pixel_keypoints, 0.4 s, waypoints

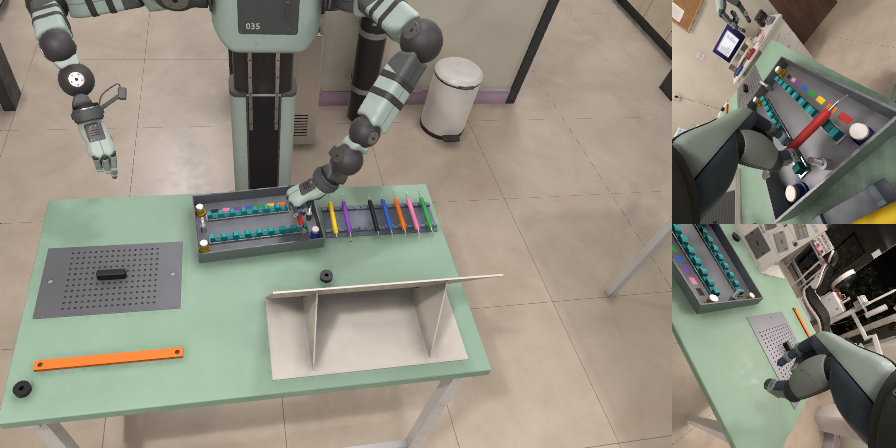R -505 -124 1220, -10 64 76, 46 71 -53, 13, tips 12 21 104, 12 58 106, 5 37 62, -8 33 55. L -90 -29 1310, -10 63 77, 97 -12 23, 1, tips 13 -30 104, 13 -50 105, 6 -37 54, -8 -35 49. Base. Camera 1048, 11 -64 -77

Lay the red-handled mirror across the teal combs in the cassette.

R265355500275410499279422501t500500500i500500500m500500500r500500499 L465434507464484505459486507t501492497i501509497m500500500r500500500 B500500500
